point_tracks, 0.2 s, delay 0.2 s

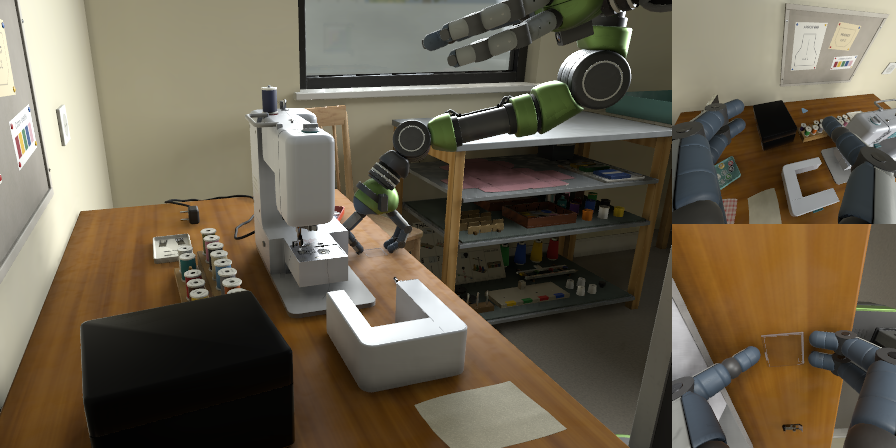R 78 58 1128, -1 94 33, 96 -9 28, 48, tips 0 -33 129, 12 32 131, -12 32 131. L 109 -177 533, -94 33 9, -3 -33 94, 86, tips 0 52 146, 12 -51 146, -12 -51 146. Base. Camera 433, 0 -94 -34
0: (375.1, 194.8, 1.087)
1: (357.6, 253.0, 1.118)
2: (388.7, 249.5, 1.137)
3: (0.000, -0.033, 0.129)
4: (0.012, 0.032, 0.131)
5: (-0.012, 0.032, 0.131)
10: (569.1, -5.9, 0.523)
11: (436.4, 38.8, 0.583)
12: (461.0, 41.3, 0.483)
13: (0.000, 0.052, 0.146)
14: (0.012, -0.051, 0.146)
15: (-0.012, -0.051, 0.146)
base: (0.000, 0.000, 0.000)

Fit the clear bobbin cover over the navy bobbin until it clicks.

0: (374.8, 194.7, 1.087)
1: (359.8, 252.8, 1.119)
2: (387.1, 249.5, 1.136)
3: (0.000, -0.028, 0.129)
4: (0.012, 0.027, 0.131)
5: (-0.012, 0.027, 0.131)
10: (568.5, -5.9, 0.523)
11: (436.0, 38.8, 0.584)
12: (460.4, 41.2, 0.484)
13: (0.000, 0.052, 0.145)
